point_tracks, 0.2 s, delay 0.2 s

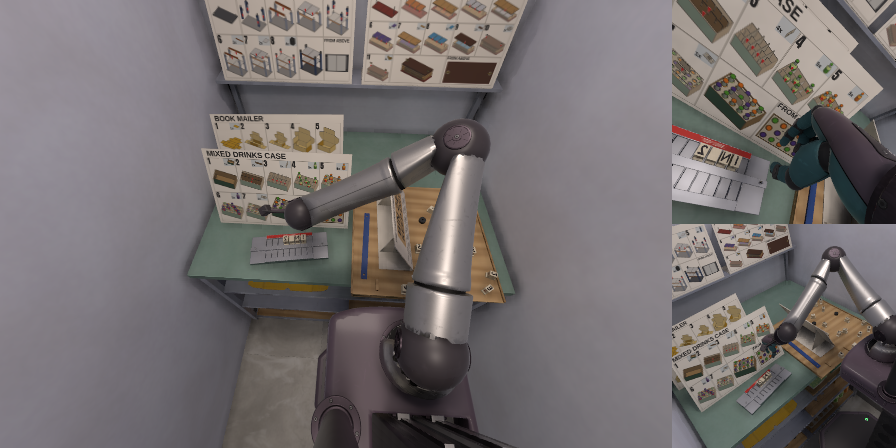R -93 -18 811, -1 50 86, 7 -86 50, 14, tips 15 26 124, 15 68 125, 7 43 73, -10 40 66, -22 39 59. Base. Head 3 57. Camera 842, 0 -54 -84
0: (303.7, 196.1, 0.707)
1: (306.6, 222.1, 0.802)
2: (307.9, 213.4, 0.819)
3: (0.015, 0.026, 0.124)
4: (0.015, 0.068, 0.125)
5: (0.007, 0.043, 0.073)
6: (-0.010, 0.040, 0.066)
7: (-0.022, 0.039, 0.059)
base: (0.000, 0.000, 0.000)
head: (0.048, 1.001)

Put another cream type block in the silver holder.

0: (346.0, 184.0, 0.660)
1: (343.1, 212.5, 0.757)
2: (344.7, 203.6, 0.773)
4: (0.015, 0.067, 0.125)
7: (-0.022, 0.039, 0.058)
